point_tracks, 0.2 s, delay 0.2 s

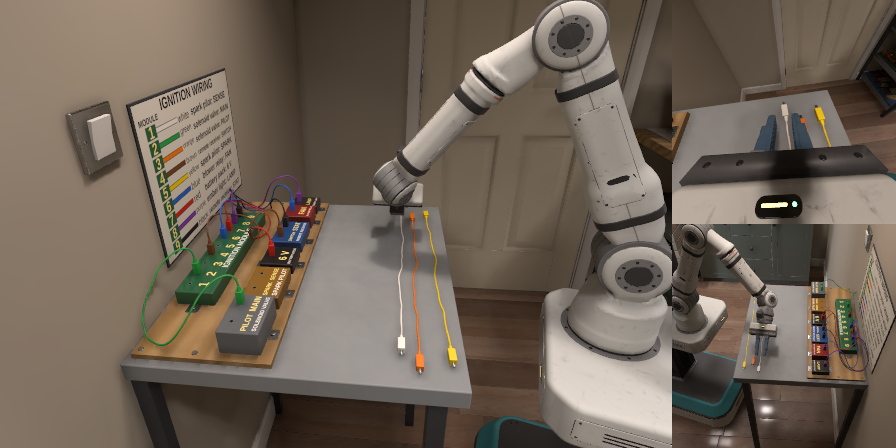R 160 -54 1070, 19 13 97, 98 6 -20, 22. Base. Camera 1350, -4 -89 -46
0: (396.5, 191.6, 0.953)
1: (390.7, 201.0, 1.074)
2: (407.4, 201.8, 1.065)
base: (0.000, 0.000, 0.000)

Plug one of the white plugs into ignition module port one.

0: (396.6, 192.5, 0.957)
1: (390.8, 201.9, 1.078)
2: (407.4, 202.7, 1.070)
